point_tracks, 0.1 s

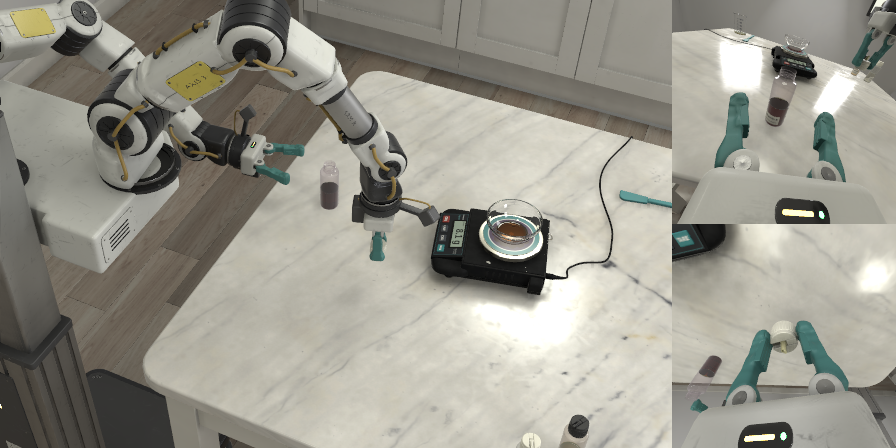R 72 35 1614, 0 72 69, -12 69 -72, 26. L -86 -115 1827, 95 25 -17, -30 66 -69, 72. Camera 1265, 1 -72 -69
0: (379.9, 190.9, 1.531)
1: (378.5, 234.3, 1.631)
2: (376.2, 253.3, 1.598)
10: (231.7, 148.3, 1.848)
11: (282.2, 177.9, 1.795)
12: (297.9, 148.3, 1.859)

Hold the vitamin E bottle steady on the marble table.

0: (364.4, 163.4, 1.567)
1: (361.6, 209.3, 1.663)
2: (362.3, 223.7, 1.637)
10: (235.2, 151.4, 1.849)
11: (285.7, 181.1, 1.797)
12: (301.2, 151.4, 1.861)
